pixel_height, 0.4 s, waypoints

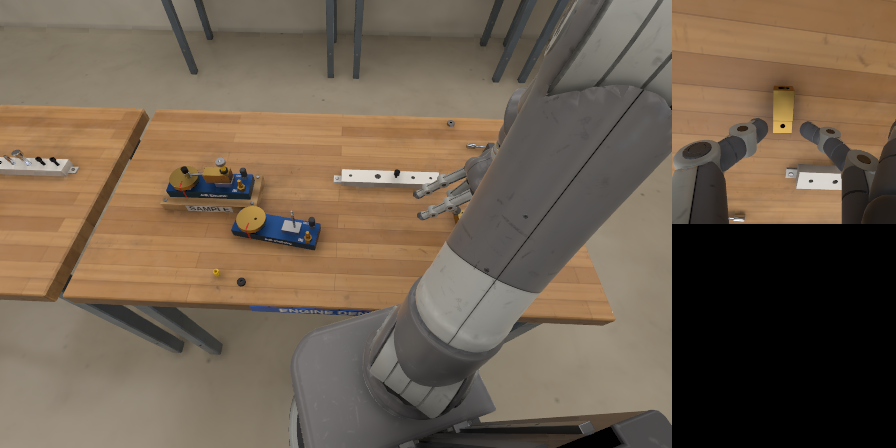R 323 652 457, -5 100 0, -100 -5 -1, 37, tips 0 -31 176, 30 123 158, 0 29 178, -30 124 157. Base. Camera 720, 0 85 53, 100 0 0

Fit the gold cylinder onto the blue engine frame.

R464215036500499500493t500504500i500502498m500496500r500500501
